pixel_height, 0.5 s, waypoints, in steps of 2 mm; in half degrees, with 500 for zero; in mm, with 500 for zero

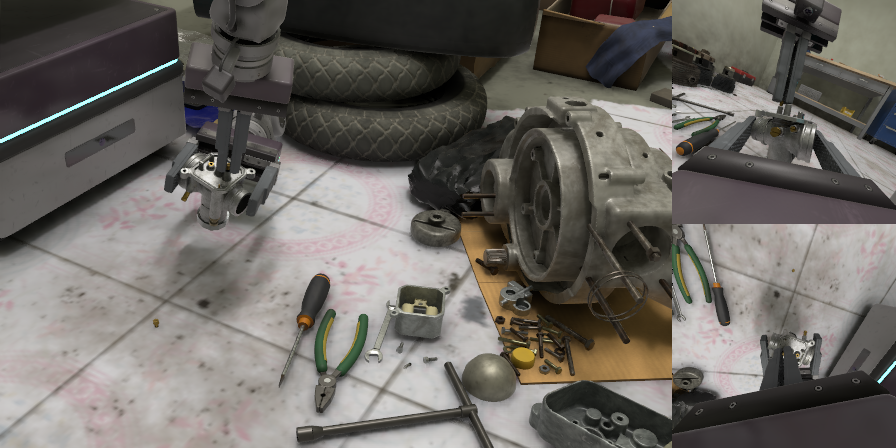R -115 429 819, -17 95 27, -99 -16 -4, 4. L -138 481 829, -15 -5 -99, -97 -20 15, 94. Camera 598, 2 53 85, 100 -3 0

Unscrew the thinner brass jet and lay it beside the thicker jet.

R228158084521378465496 L212191059501500500490
